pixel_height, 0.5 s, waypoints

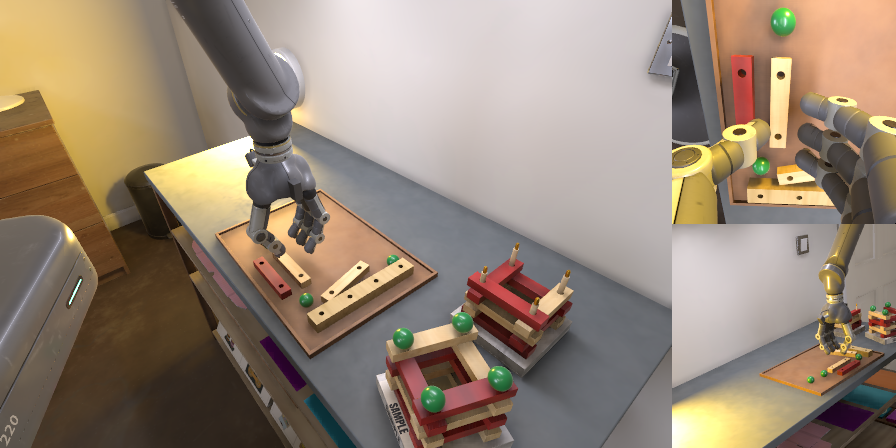R -115 449 555, 0 100 -1, 81 0 58, 25, tips 0 -25 176, 30 23 178, 0 23 178, -30 23 178. Base. Camera 531, -4 60 80, 100 6 0

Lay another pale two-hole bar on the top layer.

R292259031501500501499t500500500i500500500m500500500r500500500 B500500500
